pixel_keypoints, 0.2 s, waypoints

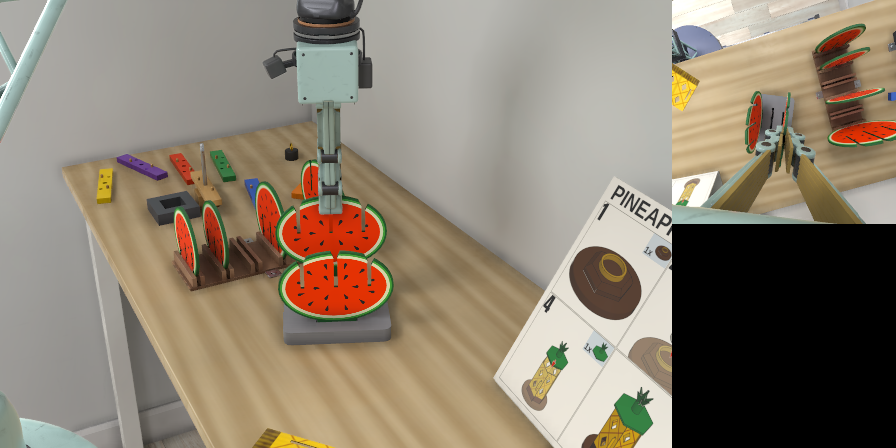R -8 -39 1309, 2 89 45, -2 -45 89, 4. Base. Camera 737, -2 -89 -45

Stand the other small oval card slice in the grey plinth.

R494361503497479504495471501 B500500500
